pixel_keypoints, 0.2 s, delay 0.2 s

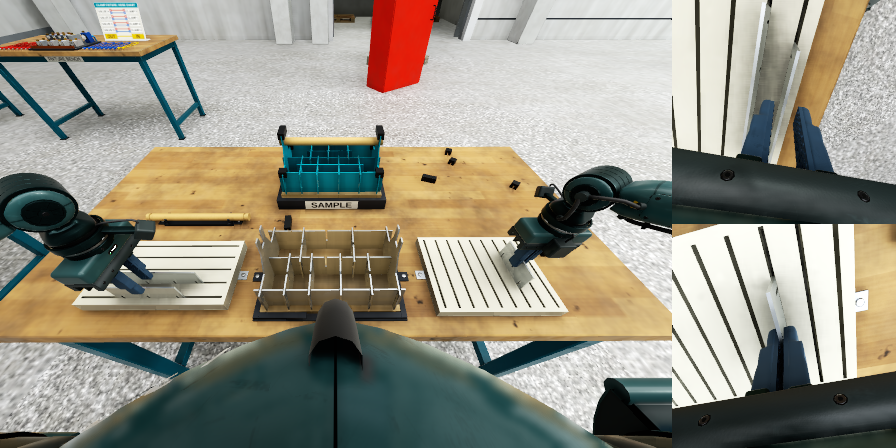R 412 82 523, 0 66 75, 100 -1 0, 2. L -381 112 450, 0 67 74, 0 74 -67, 20. Base. Head 0 48. Camera 507, 0 -67 -74

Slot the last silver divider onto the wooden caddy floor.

R728483442684541453691541452 L256529500 B500500500
